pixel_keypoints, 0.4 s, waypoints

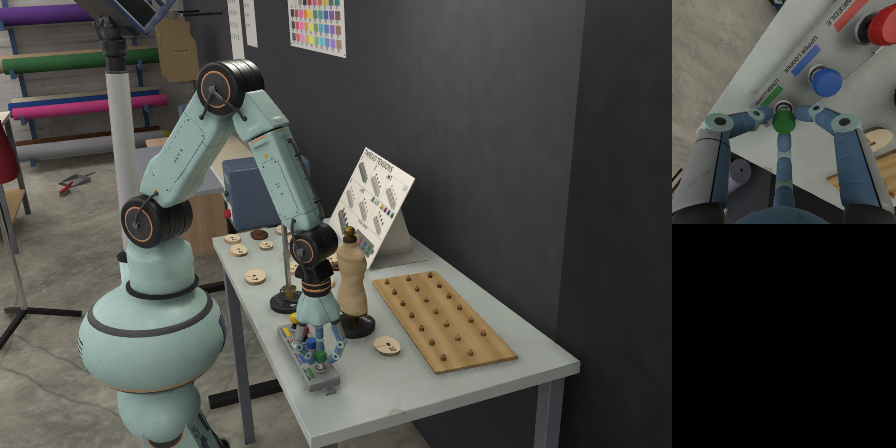R -32 276 1310, 4 94 35, 84 -22 50, 31, tips 0 -23 146, 21 12 146, -20 12 147. Base. Camera 782, -5 -93 -35

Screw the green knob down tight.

R481617500482701494485684506t500500500i500499500m500500500 B500500500
